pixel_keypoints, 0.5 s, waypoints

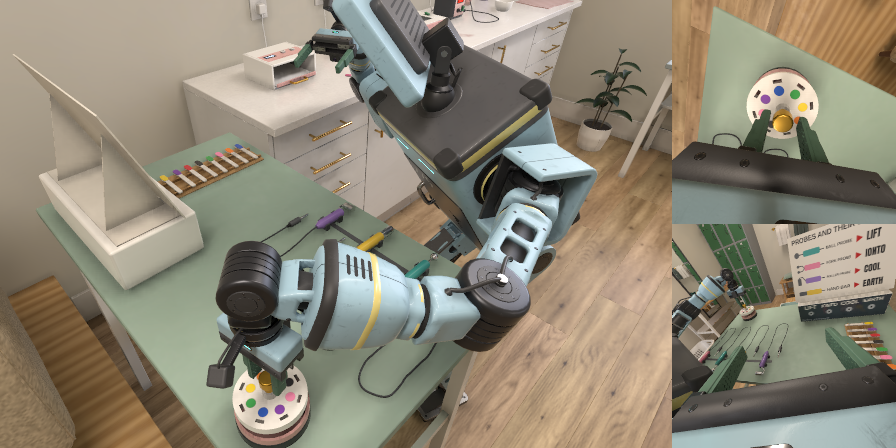R -45 -402 1100, -45 76 -47, -88 -27 40, 110. L -102 225 642, -1 77 64, -82 -38 43, 37. Base. Camera 685, 0 -77 -63

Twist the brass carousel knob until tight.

R502222500 L421652500412739464448714537 B500500500
